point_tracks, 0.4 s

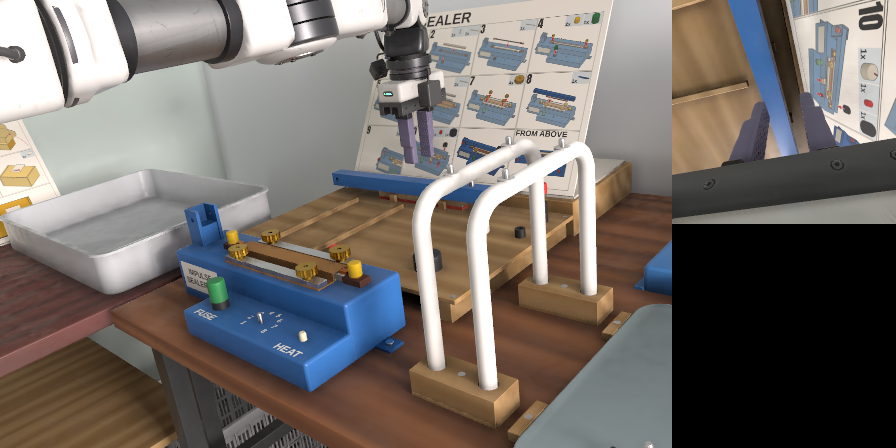R 134 -116 1004, 16 93 34, 70 -34 63, 32. Base. Camera 328, -15 -93 -33
0: (409.5, 76.6, 0.964)
1: (408.0, 155.8, 0.988)
2: (427.8, 147.1, 1.020)
base: (0.000, 0.000, 0.000)

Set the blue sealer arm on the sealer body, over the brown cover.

0: (398.9, 93.4, 0.974)
1: (397.7, 171.4, 0.998)
2: (417.7, 162.3, 1.030)
